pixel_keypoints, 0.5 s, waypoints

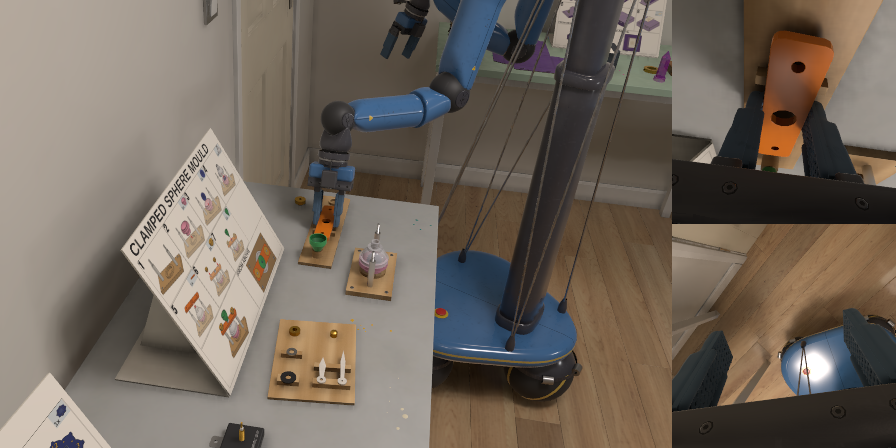R 182 -516 2030, -36 76 54, 68 -18 71, 94. L -21 -9 1488, -11 97 21, 98 14 -10, 34. Base. Camera 1623, 6 -84 -54

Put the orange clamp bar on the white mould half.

L496408498501491498480487498 B500500500
